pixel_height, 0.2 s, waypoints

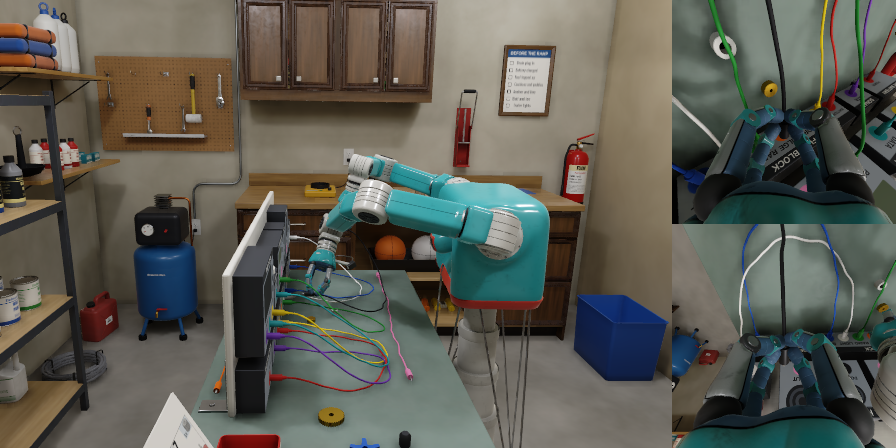R 32 406 1631, -25 97 1, -70 -17 -69, 7, tips 0 -6 121, 9 0 123, 0 14 123, -14 0 124. L -53 541 1371, -22 80 -56, 72 -26 -65, 10, tips 0 9 122, 9 0 122, 0 -14 123, -15 0 123. Base. Camera 626, 0 24 97, 100 -2 0

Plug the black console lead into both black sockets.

R336228211500497500493t500513491i476500483m500473483r527500483 L308300063500502500490t500485490i477500483m500526483r527500482 B500500500
